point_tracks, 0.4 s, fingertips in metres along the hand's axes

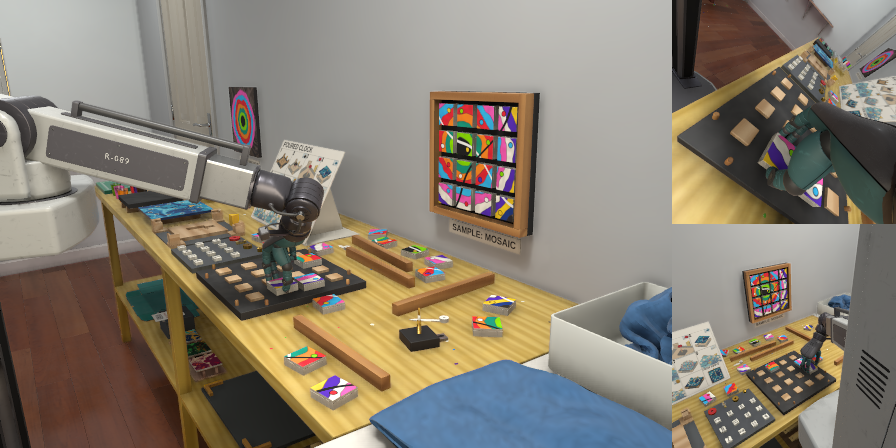R -124 125 1249, 5 96 28, -55 -21 81, 46, tips 15 18 122, 24 79 123, 6 78 123, -8 29 64, -17 32 56. Base. Camera 1289, -4 -96 -26
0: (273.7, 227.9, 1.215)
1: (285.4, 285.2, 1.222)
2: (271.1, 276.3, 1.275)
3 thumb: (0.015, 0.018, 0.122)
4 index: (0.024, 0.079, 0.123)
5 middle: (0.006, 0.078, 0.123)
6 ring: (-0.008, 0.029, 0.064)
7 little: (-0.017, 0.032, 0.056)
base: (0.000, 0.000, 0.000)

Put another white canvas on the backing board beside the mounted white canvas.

0: (273.7, 230.1, 1.216)
1: (283.7, 286.3, 1.229)
2: (272.7, 279.3, 1.271)
3 thumb: (0.016, 0.041, 0.116)
4 index: (0.022, 0.070, 0.122)
5 middle: (0.006, 0.064, 0.119)
6 ring: (-0.008, 0.029, 0.063)
7 little: (-0.016, 0.032, 0.057)
